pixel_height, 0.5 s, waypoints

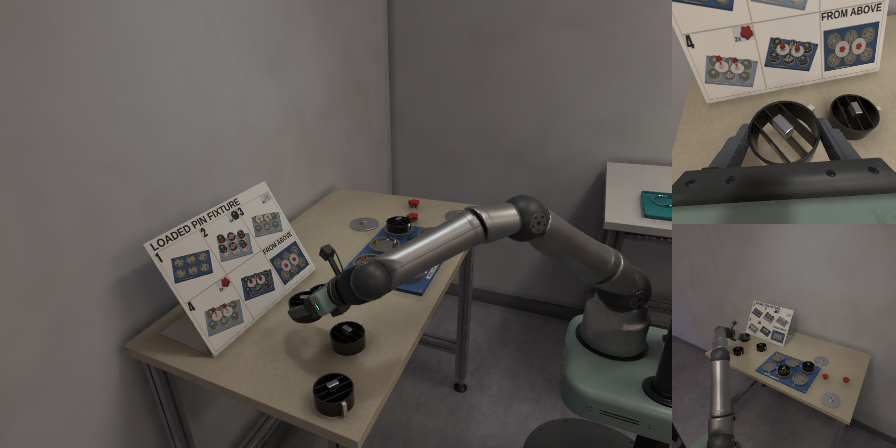R -115 603 855, -65 56 52, 63 1 78, 79. Base. Camera 699, -3 43 90, 100 8 0

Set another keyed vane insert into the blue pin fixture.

R357274095500579499490
